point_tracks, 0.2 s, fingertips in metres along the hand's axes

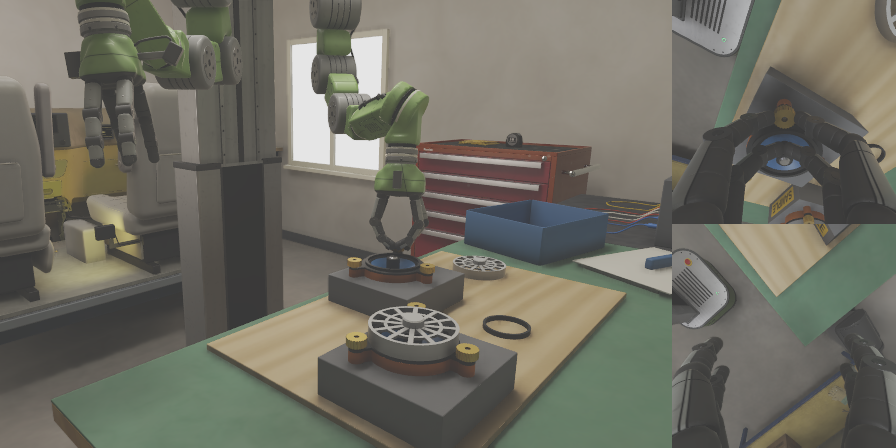R -274 -91 655, 12 98 15, 17 13 -98, 126, tips 18 -74 147, 18 74 147, -18 74 147, -18 -74 147. L 114 37 933, -5 100 7, 97 6 -24, 18, tips 19 17 147, 18 -17 147, -18 -6 143, -18 7 142. Base. Camera 351, 1 -97 -23
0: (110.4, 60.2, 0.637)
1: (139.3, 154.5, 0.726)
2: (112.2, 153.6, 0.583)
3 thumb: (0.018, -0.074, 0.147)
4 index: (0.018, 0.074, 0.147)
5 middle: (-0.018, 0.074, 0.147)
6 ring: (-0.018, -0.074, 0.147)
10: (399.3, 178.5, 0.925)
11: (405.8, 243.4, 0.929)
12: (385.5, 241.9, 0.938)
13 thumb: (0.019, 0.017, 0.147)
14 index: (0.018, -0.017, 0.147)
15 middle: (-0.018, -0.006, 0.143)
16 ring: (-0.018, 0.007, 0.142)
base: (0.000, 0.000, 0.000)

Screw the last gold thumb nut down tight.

0: (110.5, 60.2, 0.637)
1: (139.4, 154.6, 0.726)
2: (112.2, 153.7, 0.583)
10: (400.6, 179.0, 0.924)
11: (396.6, 243.6, 0.929)
12: (386.9, 241.2, 0.945)
13 thumb: (0.019, 0.006, 0.142)
14 index: (0.018, 0.000, 0.140)
15 middle: (-0.018, -0.001, 0.141)
16 ring: (-0.018, 0.002, 0.140)
